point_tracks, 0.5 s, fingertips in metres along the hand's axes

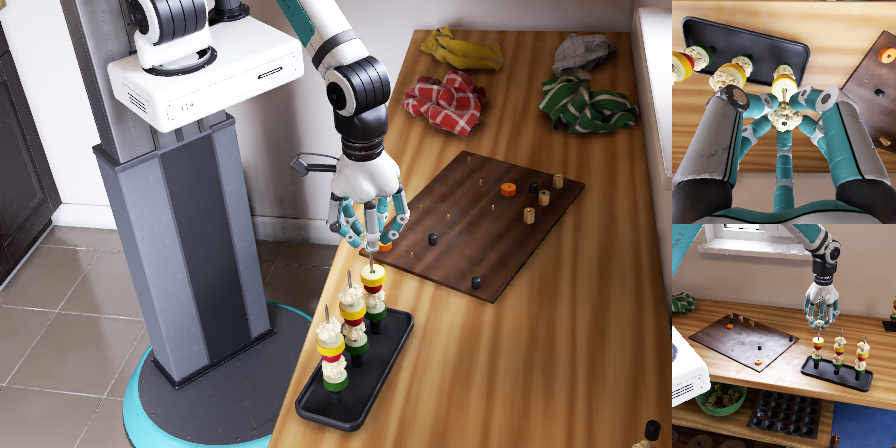R 51 16 1267, 8 80 59, 91 -30 28, 30, tips 0 -23 146, 22 -8 147, 14 19 147, -13 18 147, -22 -7 146. Base. Camera 1797, -8 -80 -59
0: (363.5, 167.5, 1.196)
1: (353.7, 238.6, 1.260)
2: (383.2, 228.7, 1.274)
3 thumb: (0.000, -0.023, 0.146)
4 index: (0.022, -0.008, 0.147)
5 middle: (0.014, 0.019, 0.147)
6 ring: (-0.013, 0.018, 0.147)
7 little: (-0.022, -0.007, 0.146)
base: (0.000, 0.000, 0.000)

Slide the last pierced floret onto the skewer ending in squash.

0: (365.3, 193.2, 1.223)
1: (359.9, 260.1, 1.289)
2: (380.3, 253.1, 1.299)
3 thumb: (0.000, -0.021, 0.145)
4 index: (0.017, -0.006, 0.145)
5 middle: (0.011, 0.015, 0.145)
6 ring: (-0.010, 0.014, 0.144)
7 little: (-0.018, -0.005, 0.144)
